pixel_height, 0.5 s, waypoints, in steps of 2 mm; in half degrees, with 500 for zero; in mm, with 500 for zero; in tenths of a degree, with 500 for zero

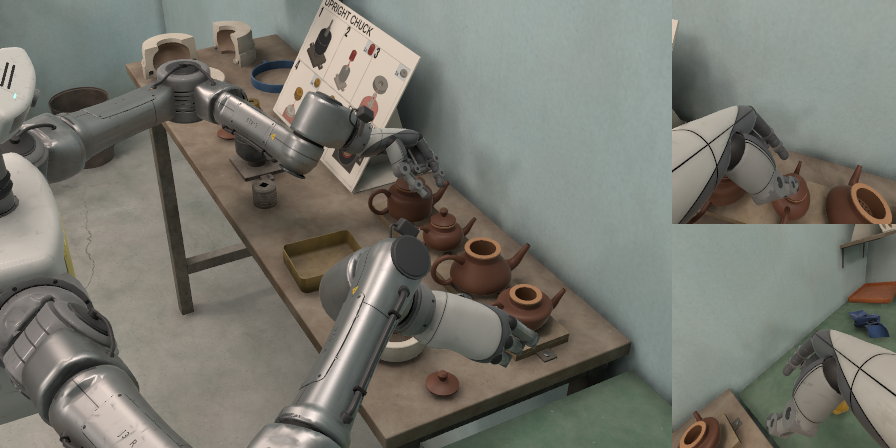R 197 735 835, 45 67 59, 80 -1 -59, 37, tips 13 14 134, 16 87 136, 7 47 80, -11 43 71. L 147 785 1273, 57 69 -44, -61 0 -79, 15, tips 15 -28 134, 17 -72 136, 7 -46 72, -11 -45 64. Base. Camera 1766, -1 56 83, 100 3 0

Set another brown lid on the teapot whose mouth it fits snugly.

R501328516500500500501t499500500i500500500m500500500r500500499 L361124527502475504507t500504500i500494500m500500506r500501507 B500500500
